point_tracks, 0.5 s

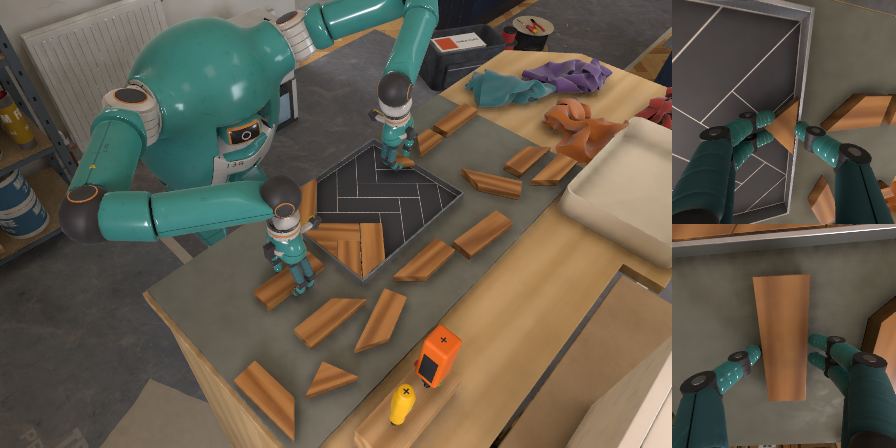R -96 107 971, -2 65 76, 70 55 -46, 53, tips 0 -35 145, 12 35 147, -12 35 147. L 164 -168 1201, 17 50 85, 67 -69 27, 20, tips 0 19 145, 12 -18 146, -12 -18 146. Base. Camera 841, 1 -66 -76
0: (284.1, 238.3, 0.881)
1: (276.6, 264.7, 0.988)
2: (299.7, 285.9, 0.955)
3: (0.000, -0.035, 0.145)
4: (0.012, 0.035, 0.147)
5: (-0.012, 0.035, 0.147)
10: (396.8, 125.1, 1.099)
11: (404.6, 151.7, 1.206)
12: (394.5, 162.1, 1.196)
13: (0.000, 0.019, 0.145)
14: (0.012, -0.018, 0.146)
15: (-0.012, -0.018, 0.146)
base: (0.000, 0.000, 0.000)

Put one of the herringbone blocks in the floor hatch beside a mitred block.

0: (284.1, 238.3, 0.880)
1: (279.9, 267.8, 0.983)
2: (296.2, 282.6, 0.959)
3: (0.000, -0.024, 0.144)
4: (0.012, 0.026, 0.146)
5: (-0.012, 0.026, 0.145)
10: (396.8, 125.0, 1.099)
11: (405.7, 150.6, 1.207)
12: (393.4, 163.1, 1.194)
13: (0.000, 0.023, 0.145)
14: (0.012, -0.022, 0.146)
15: (-0.012, -0.022, 0.146)
